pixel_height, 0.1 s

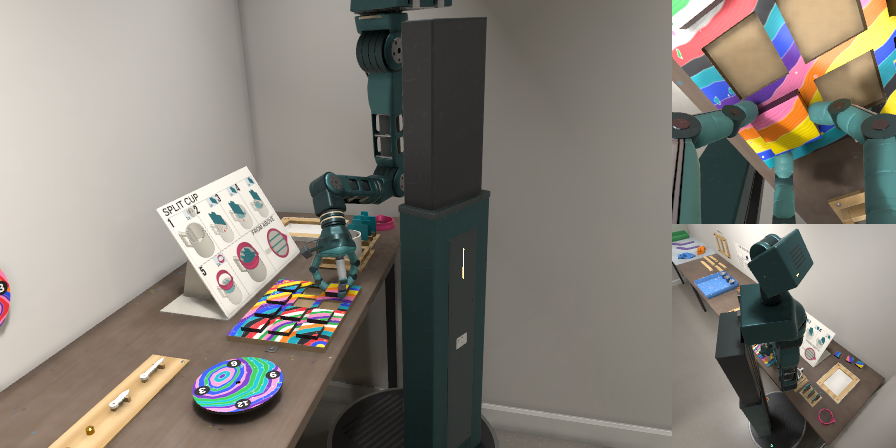R -28 571 1183, 0 100 0, -22 0 98, 51, tips 0 -35 152, 28 16 152, -30 17 152. Base. Camera 602, -2 33 94, 100 6 0

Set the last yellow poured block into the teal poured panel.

R338287029500500500485t499511497i493494498m512487495 B500500500
